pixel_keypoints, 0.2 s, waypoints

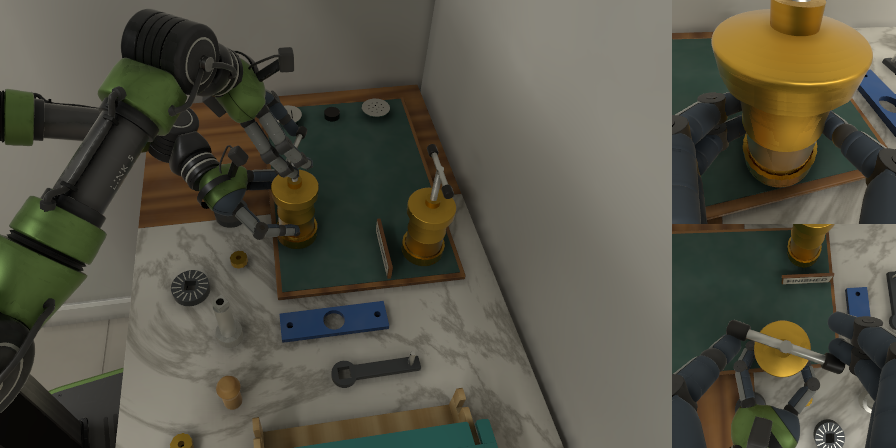R -59 -110 749, 54 53 65, 15 71 -69, 69, tips 0 -44 146, 12 42 147, -12 43 147. L -66 -18 859, 92 33 20, -14 77 -62, 50, tips 0 34 144, 12 -33 146, -12 -34 146. Base. Camera 720, 1 -63 -78

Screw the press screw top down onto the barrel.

R400293500455353501460413497t500497500i500505500m500501499 L385445500454502505460463495t500479495i500520494m500521494 B501500500
